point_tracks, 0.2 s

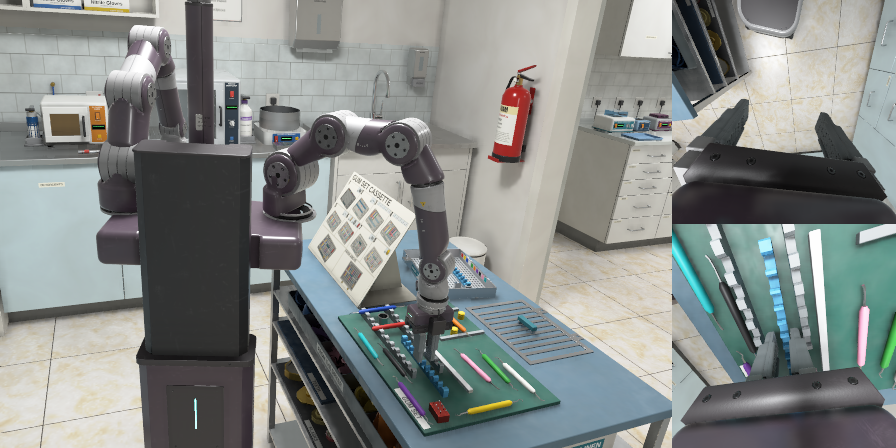R 201 297 1291, -7 93 36, 95 -5 31, 20. L -477 -67 1680, -7 93 36, -100 -4 -9, 94. Base. Camera 776, 7 -93 -36
0: (429.9, 307.0, 1.248)
1: (415.2, 354.2, 1.285)
2: (430.9, 352.1, 1.298)
10: (173.2, 161.3, 1.636)
11: (154.9, 199.6, 1.675)
12: (194.1, 201.3, 1.685)
base: (0.000, 0.000, 0.000)

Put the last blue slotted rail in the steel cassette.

0: (428.9, 312.8, 1.254)
1: (414.4, 359.7, 1.291)
2: (430.2, 357.5, 1.303)
base: (0.000, 0.000, -0.001)
